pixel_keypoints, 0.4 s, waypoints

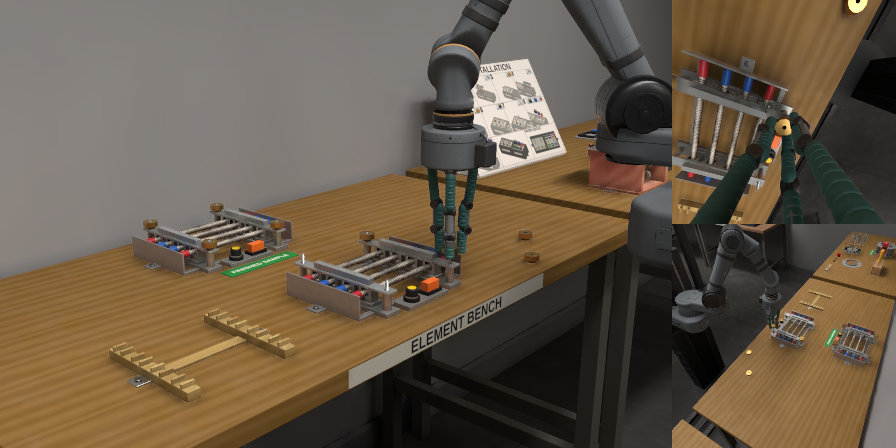R 188 37 1313, 2 96 29, 95 -11 31, 25. Base. Camera 487, -1 -96 -29

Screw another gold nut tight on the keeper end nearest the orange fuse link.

R614433502607540505618538499
